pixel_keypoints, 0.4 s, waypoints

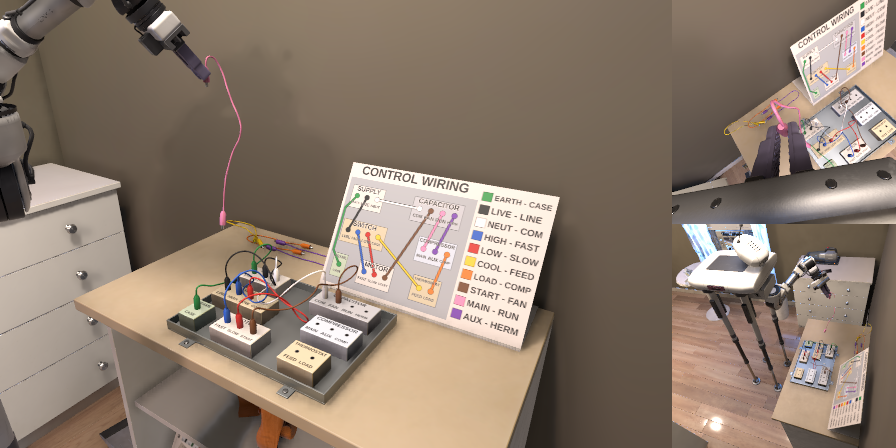R -263 -297 905, 53 58 62, 54 33 -77, 11. Base. Camera 560, 1 -92 -39

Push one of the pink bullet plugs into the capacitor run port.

R370187390416273395420274403 B500500500
